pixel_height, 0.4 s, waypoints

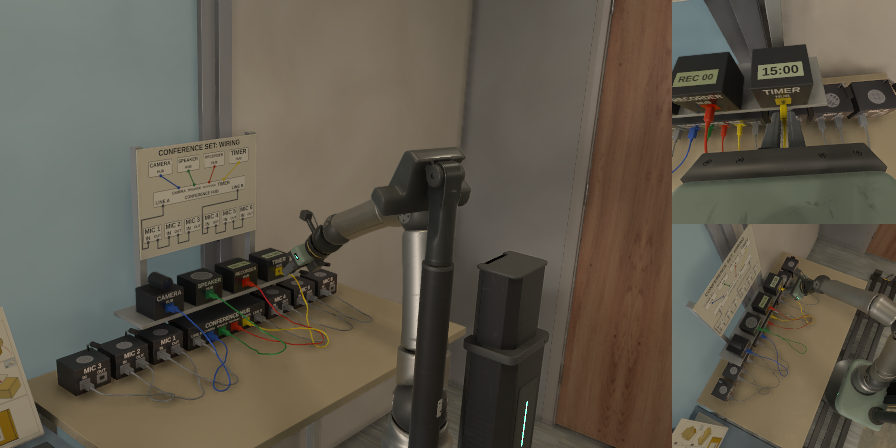R -99 661 1798, -56 68 48, 65 0 76, 9. Base. Camera 806, 1 28 96, 100 -4 0

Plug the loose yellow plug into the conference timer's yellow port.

R286269145500500500491 B500500500
